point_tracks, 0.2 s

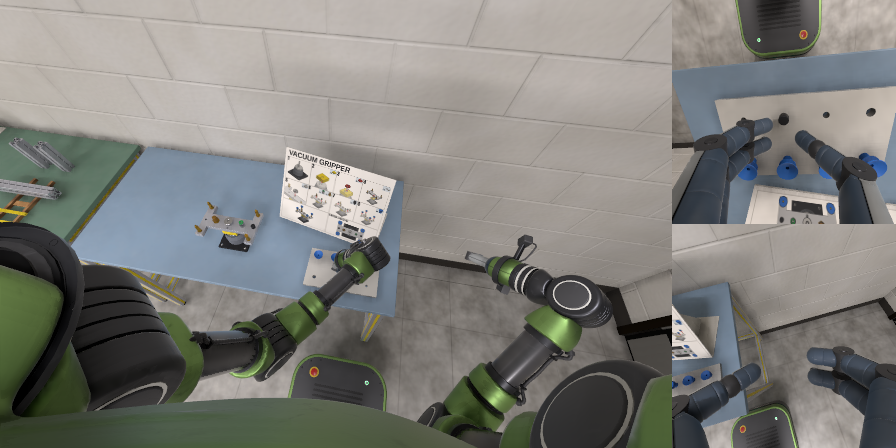R 397 95 688, 23 -6 97, 93 32 -20, 44, tips 0 -31 129, 12 30 131, -12 30 131. L 44 181 935, 5 53 84, -94 -27 23, 24, tips 0 21 145, 12 -20 147, -12 -20 146. Base. Camera 969, 0 -52 -85
0: (509.2, 271.4, 0.572)
1: (477.7, 256.0, 0.695)
2: (503.8, 264.6, 0.682)
3: (0.000, -0.031, 0.129)
4: (0.012, 0.030, 0.131)
5: (-0.012, 0.030, 0.131)
10: (347.4, 260.9, 0.834)
11: (341.7, 273.3, 0.940)
12: (353.7, 277.3, 0.930)
13: (0.000, 0.021, 0.145)
14: (0.012, -0.020, 0.147)
15: (-0.012, -0.020, 0.146)
base: (0.000, 0.000, 0.000)

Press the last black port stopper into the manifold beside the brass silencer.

0: (509.2, 271.5, 0.572)
1: (477.7, 256.0, 0.695)
2: (503.8, 264.5, 0.682)
10: (347.2, 261.5, 0.838)
11: (341.6, 273.7, 0.944)
12: (353.6, 277.7, 0.934)
